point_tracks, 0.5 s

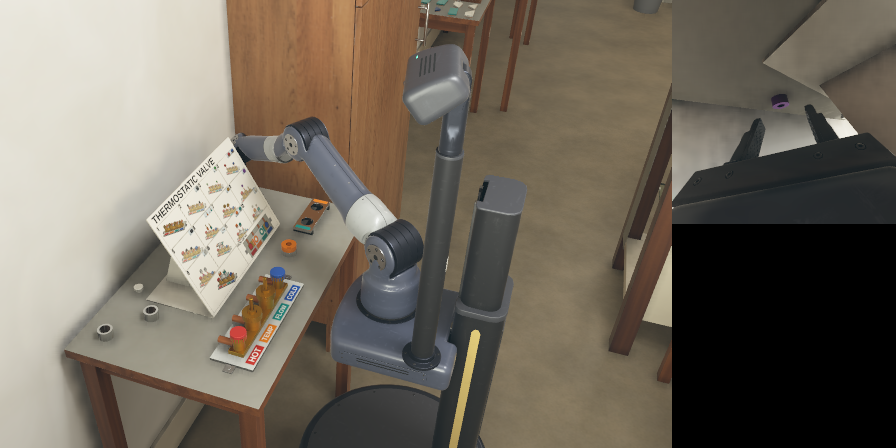R -402 -43 2039, -58 81 -1, 65 46 -60, 59. Base. Camera 1218, 3 -81 -59
0: (221.6, 175.2, 2.040)
1: (190.4, 202.5, 2.063)
2: (204.9, 214.6, 2.015)
base: (0.000, 0.000, 0.000)

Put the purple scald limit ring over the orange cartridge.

0: (222.3, 180.8, 2.052)
1: (192.9, 209.2, 2.069)
2: (204.1, 218.6, 2.032)
